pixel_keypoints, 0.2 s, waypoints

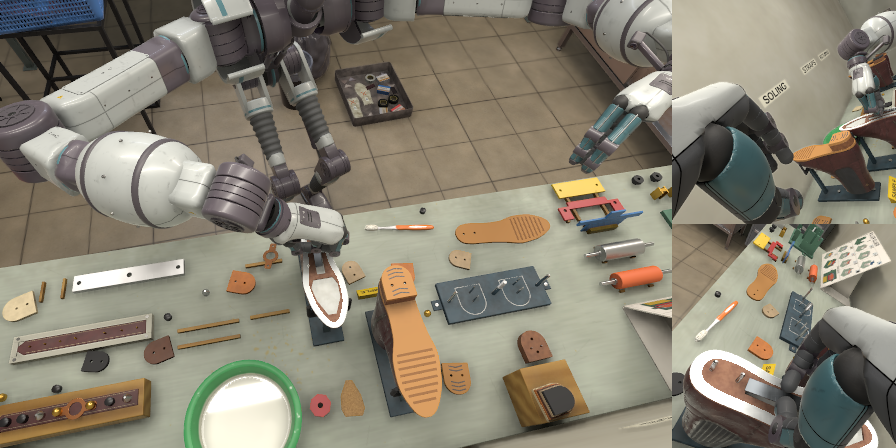R -36 53 790, -3 52 85, 100 -6 7, 0, tips 24 43 134, 27 69 135, 9 56 79. L 433 -118 697, -44 72 54, 60 -21 77, 31, tips 22 -32 153, 30 -83 155, 6 -83 155. Base. Camera 909, 3 -51 -86

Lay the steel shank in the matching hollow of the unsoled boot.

R482499497476541502486540502t501506497i501496498m500499501 L806305500749395503745399497t500500500i500500500m500500500 B500500500
